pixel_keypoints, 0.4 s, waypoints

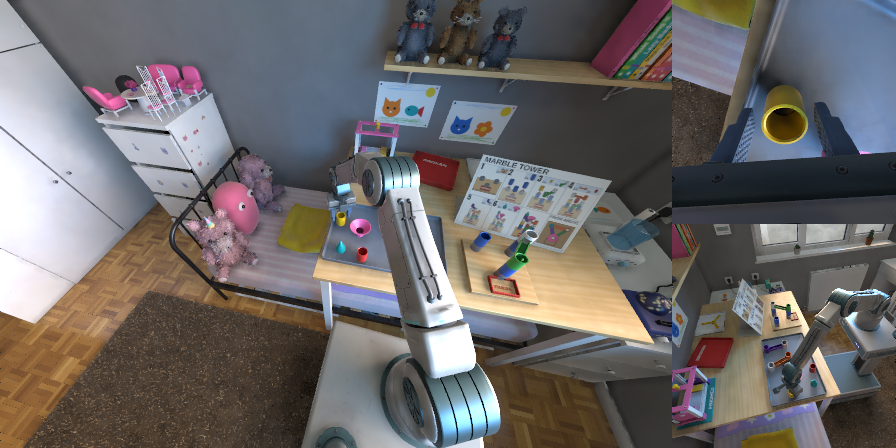R 21 -33 965, 1 63 78, 97 -20 15, 56. Base. Camera 783, 0 -63 -78

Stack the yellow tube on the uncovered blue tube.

R504460510495493509512487509 B500500500
